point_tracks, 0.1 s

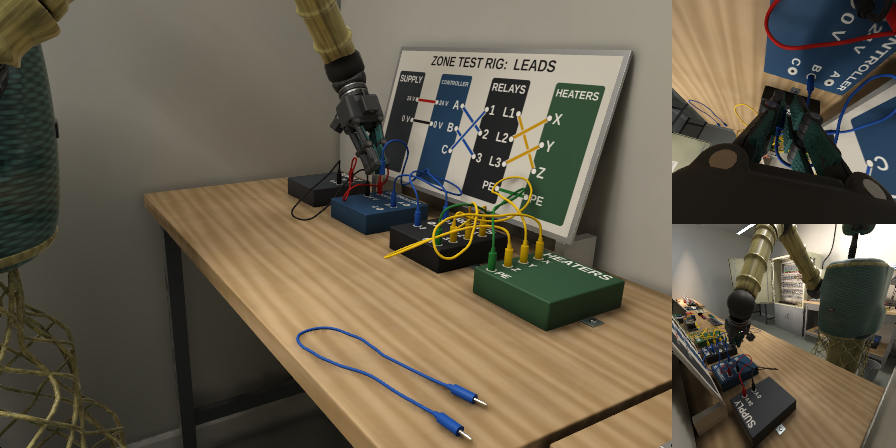R 83 -128 1194, 28 93 -25, 88 -14 46, 11. Base. Camera 1230, 0 -95 -30
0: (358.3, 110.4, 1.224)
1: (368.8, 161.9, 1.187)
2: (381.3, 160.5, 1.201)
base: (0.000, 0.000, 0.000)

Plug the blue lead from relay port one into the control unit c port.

0: (357.2, 118.8, 1.233)
1: (370.1, 169.8, 1.198)
2: (378.3, 168.8, 1.207)
